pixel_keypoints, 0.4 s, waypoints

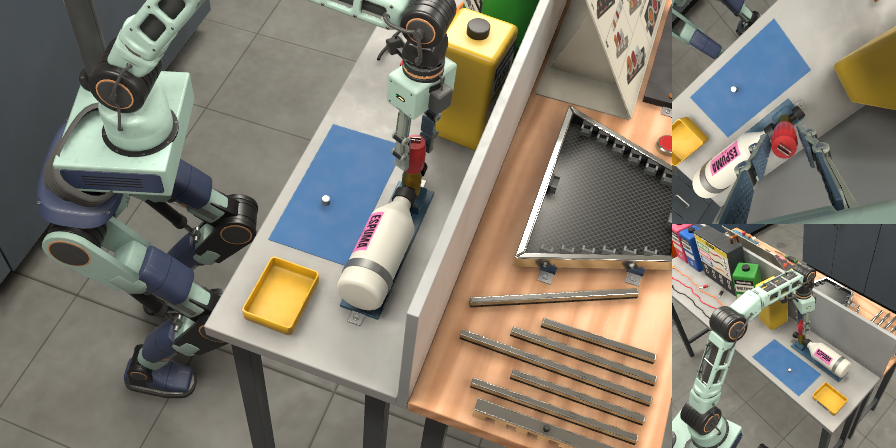R 132 -127 1495, 0 61 79, 72 -55 42, 48. Base. Camera 1278, -1 -60 -80

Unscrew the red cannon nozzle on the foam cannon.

R582311500557384511596390489 B500500500
